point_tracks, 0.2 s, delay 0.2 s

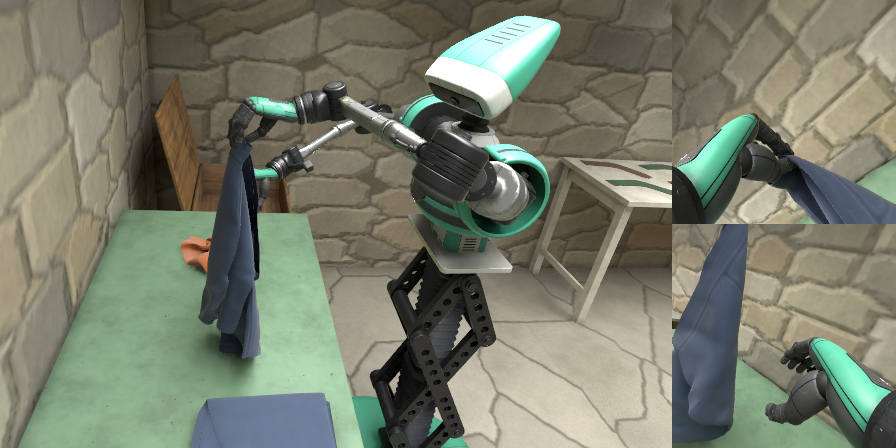R -249 -47 1349, -36 92 -16, -64 -37 -68, 63, tips 15 8 124, 21 86 126, 4 86 126, -13 86 122, -28 88 109. L -205 -171 1034, -65 74 17, 74 57 36, 0, tips 16 -37 126, 21 -52 126, 7 -49 126, -12 -47 122, -28 -49 109. Base. Camera 1750, 11 -88 -47
0: (259.7, 165.4, 1.368)
1: (254.1, 211.4, 1.377)
2: (230.6, 199.4, 1.321)
3: (0.015, 0.008, 0.124)
4: (0.021, 0.086, 0.126)
5: (0.004, 0.086, 0.126)
6: (-0.013, 0.086, 0.122)
7: (-0.028, 0.088, 0.109)
10: (272.4, 94.6, 1.014)
11: (239.9, 143.2, 1.038)
12: (232.0, 137.2, 1.031)
13: (0.016, -0.037, 0.126)
14: (0.021, -0.052, 0.126)
15: (0.007, -0.049, 0.126)
16: (-0.012, -0.047, 0.122)
17: (-0.028, -0.049, 0.109)
base: (0.000, 0.000, 0.000)

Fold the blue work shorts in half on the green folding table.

0: (259.5, 165.6, 1.368)
1: (254.0, 211.6, 1.377)
2: (230.4, 199.5, 1.321)
3: (0.015, 0.007, 0.125)
4: (0.021, 0.085, 0.126)
5: (0.004, 0.086, 0.125)
7: (-0.027, 0.088, 0.109)
10: (269.5, 86.4, 1.017)
11: (239.0, 137.1, 1.031)
12: (231.0, 131.4, 1.022)
13: (0.021, -0.080, 0.102)
14: (0.019, -0.027, 0.114)
15: (0.005, -0.037, 0.119)
